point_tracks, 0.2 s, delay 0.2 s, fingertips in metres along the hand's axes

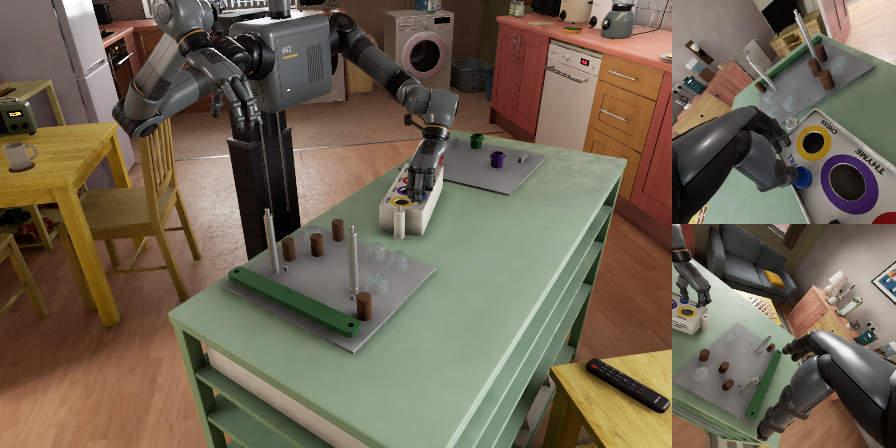R -208 -220 988, 5 87 49, 77 28 -57, 96, tips 17 -13 122, 29 106 123, 6 107 125, -18 107 121. L 212 -78 1228, 7 86 50, 47 -47 75, 31, tips 17 -23 124, 26 -71 125, 6 -70 124, -13 -40 66. Base. Camera 1512, -5 -87 -49
0: (222.9, 53.7, 0.929)
1: (214.8, 110.9, 1.021)
2: (252.0, 119.5, 0.955)
3 thumb: (0.017, -0.013, 0.122)
4 index: (0.029, 0.106, 0.123)
5 middle: (0.006, 0.107, 0.125)
6 ring: (-0.018, 0.107, 0.121)
10: (419.8, 147.4, 1.168)
11: (422.1, 187.8, 1.247)
12: (415.2, 196.4, 1.209)
13 thumb: (0.017, -0.023, 0.124)
14 index: (0.026, -0.071, 0.125)
15 middle: (0.006, -0.070, 0.124)
16 ring: (-0.013, -0.040, 0.066)
base: (0.000, 0.000, 0.000)

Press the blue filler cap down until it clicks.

0: (223.1, 53.7, 0.928)
1: (214.9, 111.0, 1.020)
2: (252.1, 119.5, 0.954)
10: (420.6, 142.6, 1.164)
11: (422.5, 183.8, 1.243)
12: (415.7, 192.0, 1.204)
13 thumb: (0.017, -0.023, 0.123)
15 middle: (0.006, -0.071, 0.124)
16 ring: (-0.013, -0.041, 0.066)
